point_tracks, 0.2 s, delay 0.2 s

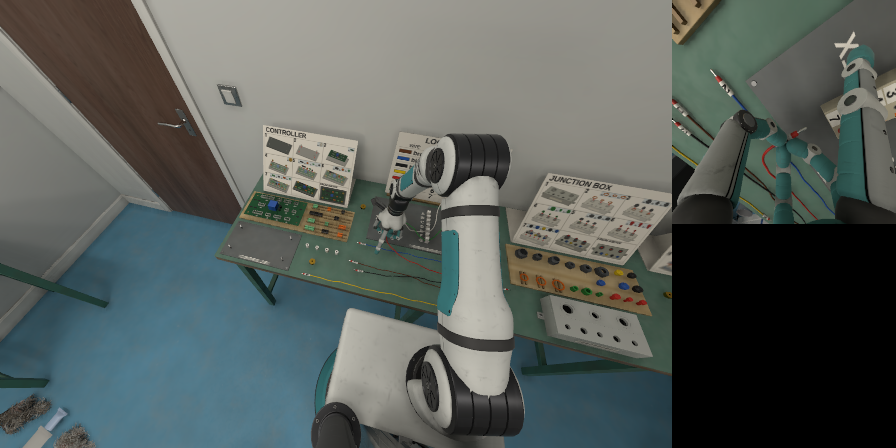R 209 43 1007, -5 62 79, 98 19 -8, 4, tips 0 -9 132, 101 -33 139, 7 9 133, -7 8 133, -94 -31 143. Base. Camera 1760, 0 -55 -83
0: (392.4, 214.7, 0.913)
1: (382.6, 232.8, 1.008)
2: (388.4, 233.9, 1.006)
3: (0.000, -0.009, 0.132)
4: (0.101, -0.033, 0.139)
5: (0.007, 0.009, 0.133)
6: (-0.007, 0.008, 0.133)
7: (-0.094, -0.031, 0.143)
base: (0.000, 0.000, 0.000)

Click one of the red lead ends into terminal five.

0: (394.0, 215.8, 0.936)
1: (384.3, 232.9, 1.032)
2: (388.9, 234.5, 1.029)
3: (0.000, -0.006, 0.130)
4: (0.102, -0.033, 0.139)
5: (0.004, 0.006, 0.131)
6: (-0.004, 0.006, 0.130)
7: (-0.093, -0.031, 0.143)
